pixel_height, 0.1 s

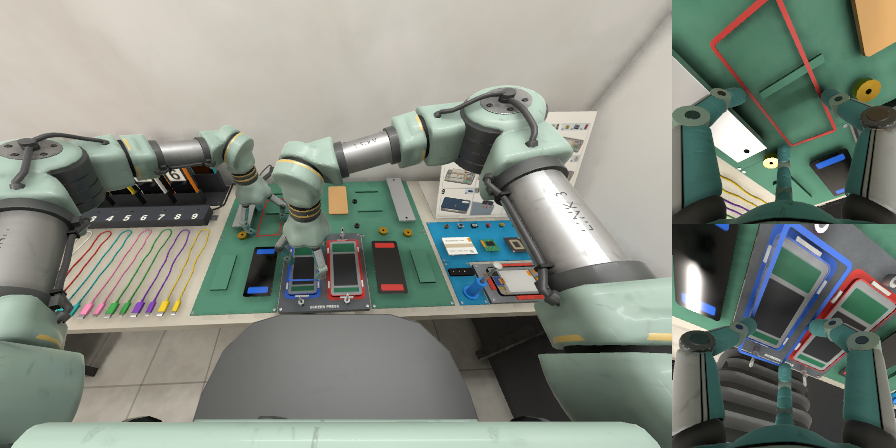R -60 447 286, -2 100 -7, 100 2 -1, 70, tips 0 -43 146, 35 21 146, -38 24 147. L -216 500 469, 7 100 0, 100 -7 2, 94, tips 0 55 146, 48 -27 146, -47 -28 146. Base. Head 0 48. Camera 517, 0 75 67, 100 0 0

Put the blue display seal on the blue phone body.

R306268051500500500485t500503500i499499500m503497499 L264218017500500500499t500500500i500500501m500500501 B500500500
